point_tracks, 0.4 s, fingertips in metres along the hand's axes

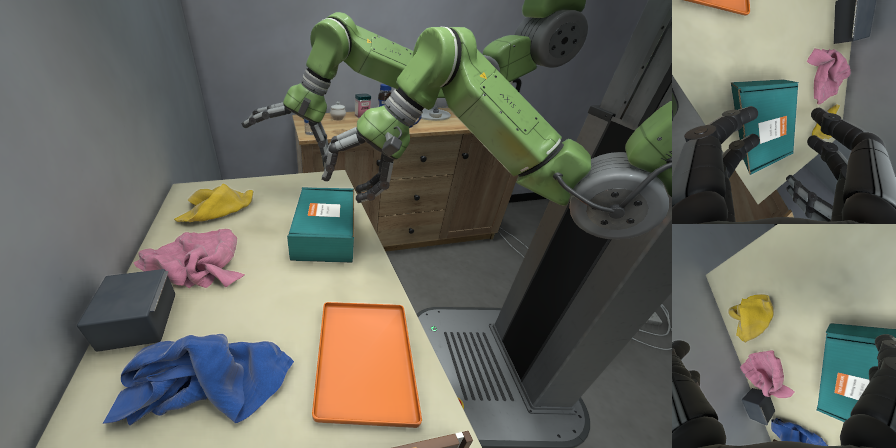R -118 -184 751, -46 72 52, 89 41 22, 126, tips 19 -100 127, 18 99 131, -18 102 129, -18 -103 128. L 18 -81 592, -56 66 50, -83 -49 -28, 59, tips 19 38 147, 18 -37 147, -18 -37 147, -18 37 147. Base. Camera 1179, 0 -82 -57
0: (306.4, 100.2, 0.688)
1: (257.2, 132.0, 0.735)
2: (313.3, 160.1, 0.767)
3 thumb: (0.019, -0.100, 0.127)
4 index: (0.018, 0.099, 0.131)
5 middle: (-0.018, 0.102, 0.129)
6 ring: (-0.018, -0.103, 0.128)
10: (385.2, 128.8, 0.532)
11: (327.2, 168.9, 0.581)
12: (361.3, 190.9, 0.604)
13 thumb: (0.019, 0.038, 0.147)
14 index: (0.018, -0.037, 0.147)
15 middle: (-0.018, -0.037, 0.147)
16 ring: (-0.018, 0.037, 0.147)
base: (0.000, 0.000, 0.000)

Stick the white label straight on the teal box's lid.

0: (327.4, 92.3, 0.696)
1: (272.7, 116.2, 0.734)
2: (323.7, 152.1, 0.776)
3 thumb: (0.019, -0.101, 0.127)
4 index: (0.018, 0.102, 0.129)
5 middle: (-0.018, 0.103, 0.128)
6 ring: (-0.018, -0.102, 0.128)
10: (394.0, 118.0, 0.494)
11: (331.0, 162.2, 0.542)
12: (367.8, 186.1, 0.564)
14 index: (0.018, -0.038, 0.147)
15 middle: (-0.018, -0.038, 0.147)
16 ring: (-0.018, 0.038, 0.147)
